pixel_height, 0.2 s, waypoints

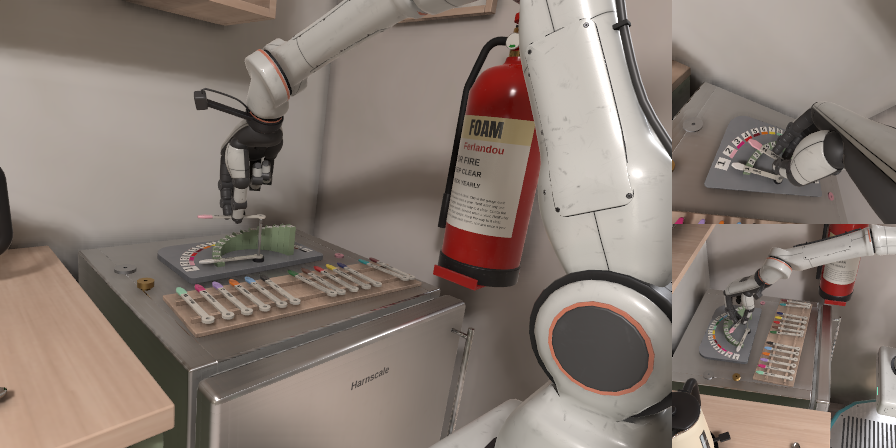R -176 202 848, 0 100 0, -42 0 91, 5, tips 21 53 177, 34 79 178, 9 79 178, -15 60 80, -31 59 72. Base. Camera 321, 3 24 97, 99 -11 0

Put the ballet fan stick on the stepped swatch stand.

R235211117500501500495t502516495i498493497m500494497r500500500l501499500 B500500500
